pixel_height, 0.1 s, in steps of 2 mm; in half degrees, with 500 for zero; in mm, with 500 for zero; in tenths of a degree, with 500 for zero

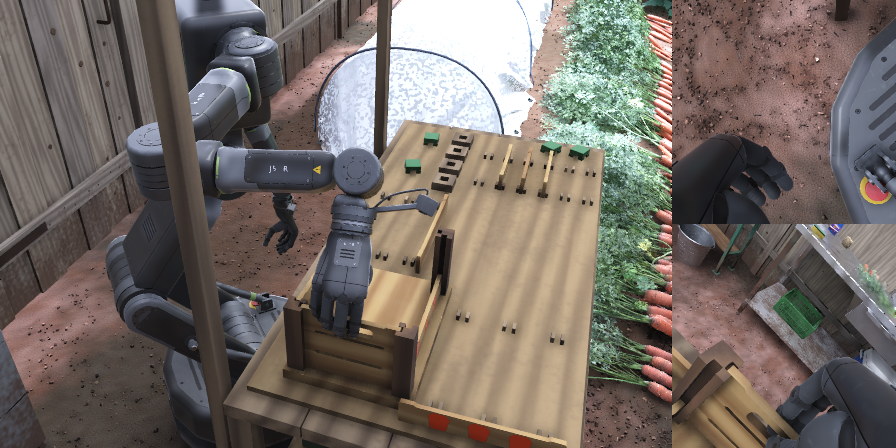R 16 671 698, -5 100 -3, -17 -4 -98, 0, tips 15 40 124, 21 53 126, 4 52 124, -13 49 122, -27 50 109. L -210 1260 1679, -61 76 -22, -72 -65 -24, 42, tips 15 -18 125, 21 -75 125, 4 -75 125, -12 -76 122, -27 -78 109. Base. Camera 1672, -1 57 82, 100 1 0

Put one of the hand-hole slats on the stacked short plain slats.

R350325500500500500503t500497500i500503500m500502500r500503500l500502500 L273245206500500500499t500500499i500500500m500500500r500500500l500500500 B500500500
